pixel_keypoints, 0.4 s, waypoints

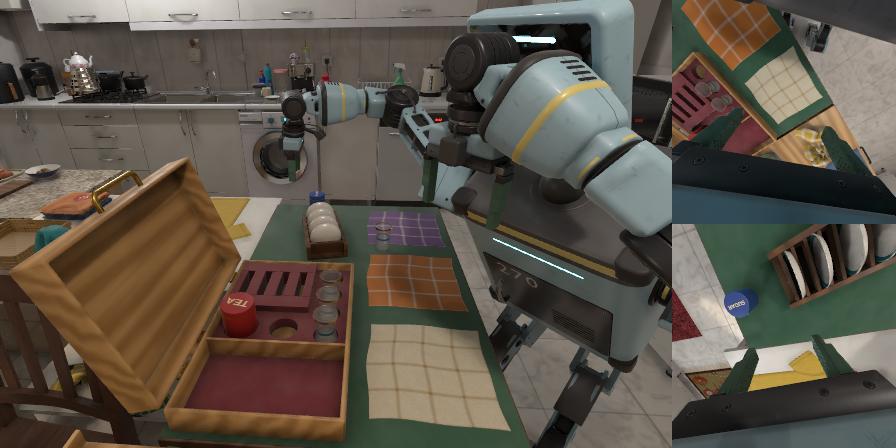R -130 -165 1182, -4 84 55, -7 54 -84, 75. L 192 -27 584, 1 89 46, 59 37 -72, 110. Base. Camera 1386, -1 -89 -46

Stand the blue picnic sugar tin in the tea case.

R478385609481428595478444598 L632358500 B500500500
